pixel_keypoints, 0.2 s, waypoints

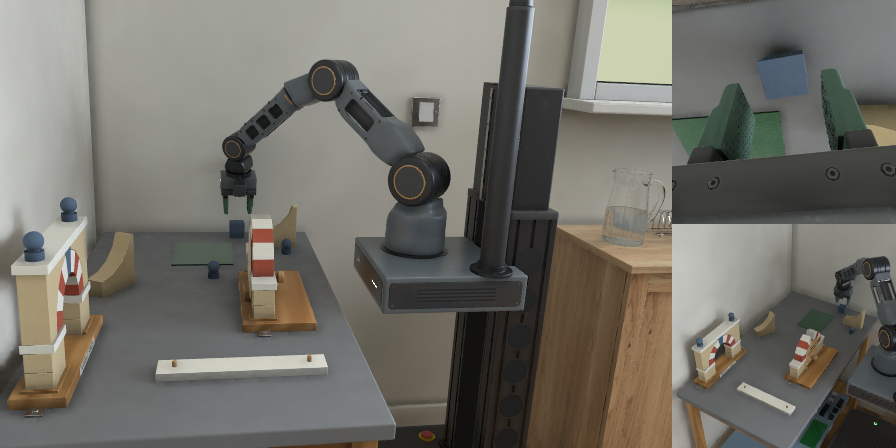R -276 -47 1795, -10 87 48, 97 -2 24, 54. Base. Camera 510, 5 -97 -25

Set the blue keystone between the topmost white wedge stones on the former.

R402422502388479502413478502 B500500500
